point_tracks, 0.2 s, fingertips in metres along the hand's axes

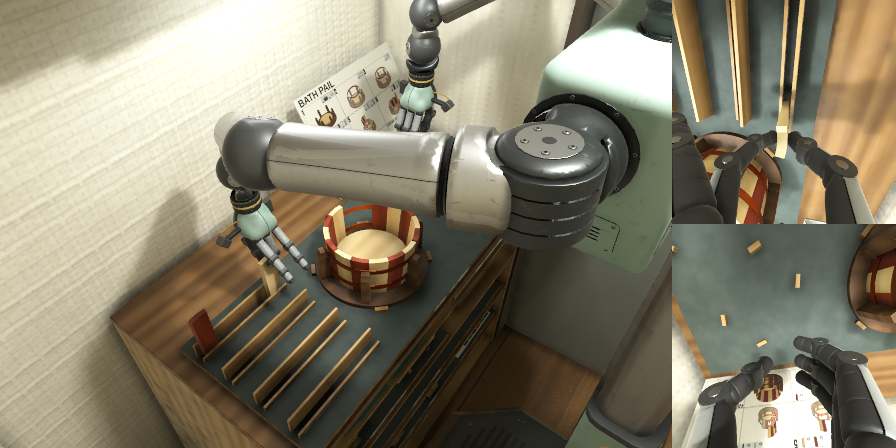R 207 -227 1324, 5 73 68, -69 52 -50, 24, tips 0 -22 145, 23 20 146, 0 20 146, -23 20 146. L -155 76 1138, 15 77 62, -76 -31 57, 8, tips 0 12 145, 23 -103 129, 0 -14 147, -23 -102 129. Base. Camera 951, -5 -73 -68
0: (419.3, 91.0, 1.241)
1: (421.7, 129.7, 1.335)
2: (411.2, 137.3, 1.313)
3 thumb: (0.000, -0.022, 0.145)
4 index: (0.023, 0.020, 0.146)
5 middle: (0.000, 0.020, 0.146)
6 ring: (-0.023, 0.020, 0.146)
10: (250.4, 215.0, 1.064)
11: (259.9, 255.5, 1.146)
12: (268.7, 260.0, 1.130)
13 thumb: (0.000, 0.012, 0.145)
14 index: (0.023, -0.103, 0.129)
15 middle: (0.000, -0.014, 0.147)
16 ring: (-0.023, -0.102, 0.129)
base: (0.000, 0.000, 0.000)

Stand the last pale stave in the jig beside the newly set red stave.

0: (419.3, 91.0, 1.242)
1: (421.7, 129.8, 1.335)
2: (411.1, 137.3, 1.313)
10: (250.5, 214.7, 1.063)
11: (261.2, 256.0, 1.143)
12: (267.5, 259.2, 1.131)
13 thumb: (0.000, 0.006, 0.142)
14 index: (0.023, -0.101, 0.131)
15 middle: (0.000, -0.002, 0.142)
16 ring: (-0.023, -0.100, 0.131)
